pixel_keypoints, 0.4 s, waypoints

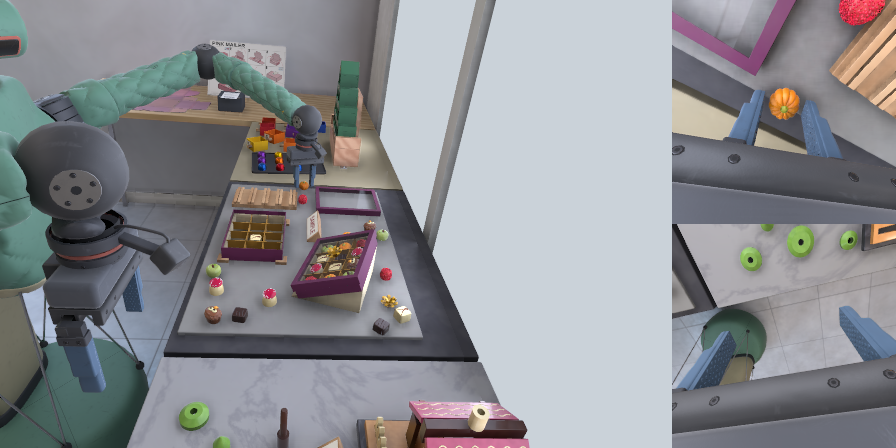R -255 131 478, -9 86 50, 6 51 -86, 110. L -105 -135 1355, -8 86 51, -92 12 -37, 40. Base. Camera 1428, 9 -86 -50

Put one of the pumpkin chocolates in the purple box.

R259540500 L468382492460436494474434491 B500500500
